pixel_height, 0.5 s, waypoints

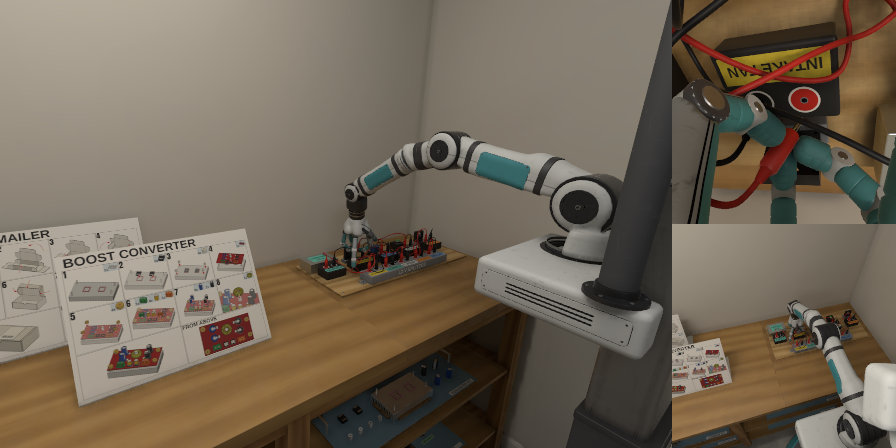R 103 498 1342, 7 98 20, -89 -3 46, 11, tips 0 -13 132, 102 -33 138, 9 12 133, -8 11 132, -102 -33 138. Base. Camera 570, 1 28 96, 100 -4 0

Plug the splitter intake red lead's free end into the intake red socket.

R357253059500500500498t500500499i501500500m499499498r501500499l500500500 B500500500
